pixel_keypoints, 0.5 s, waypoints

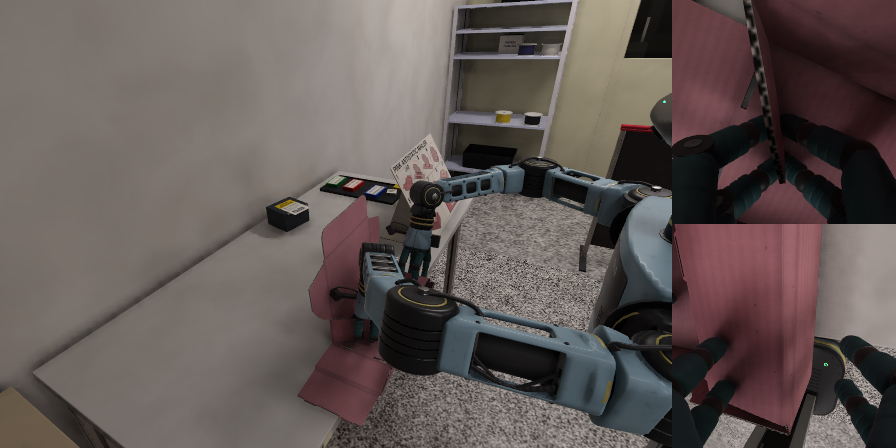R 202 140 991, -12 97 19, 46 -12 88, 80, tips 18 -49 132, 19 48 131, -19 47 131, -19 -47 131. L 69 264 893, -7 87 49, 10 -48 87, 0, tips 19 2 128, 19 -10 128, -19 -6 130, -19 4 130. Base. Camera 1501, -5 -88 -48

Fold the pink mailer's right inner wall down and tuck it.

R580517499569586518577577487t501516499i500476499m500477499r500524498 L532612509527665508526674508t500485491i500525486m500531480r500471479 B500500500
